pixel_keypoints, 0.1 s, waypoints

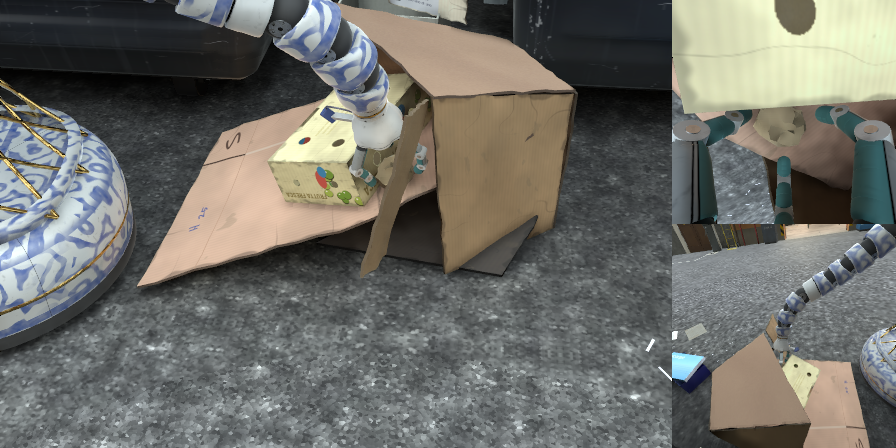R 99 -108 1447, 28 52 81, 77 -63 13, 80, tips 0 -48 146, 42 24 146, -42 24 147. Camera 1034, -3 -79 -62

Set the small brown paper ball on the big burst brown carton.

R533314484527407485573352486t500500500i501501500m500500500
